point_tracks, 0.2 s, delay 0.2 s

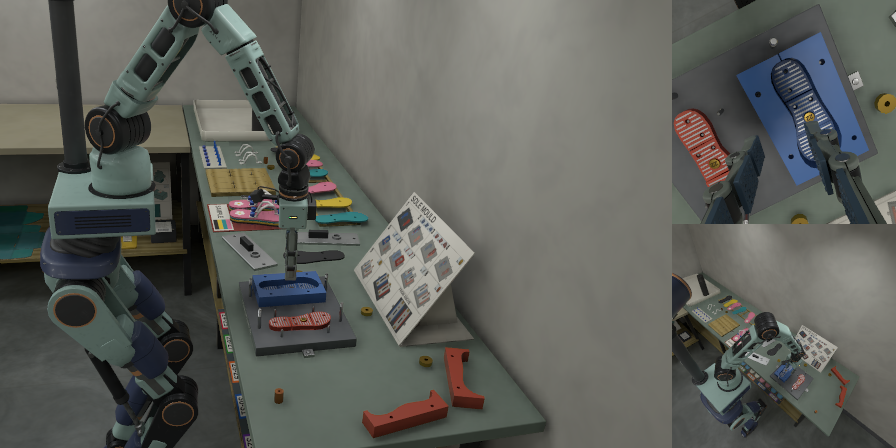R -105 94 1474, -7 87 49, -7 -50 86, 44. Base. Camera 1559, 8 -91 -41
0: (291.5, 218.7, 1.414)
1: (289.7, 271.8, 1.446)
2: (289.6, 256.4, 1.501)
base: (0.000, 0.000, 0.000)

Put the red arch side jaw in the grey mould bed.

0: (291.5, 218.0, 1.413)
1: (289.5, 271.1, 1.445)
2: (290.0, 255.8, 1.500)
base: (0.000, -0.001, 0.000)
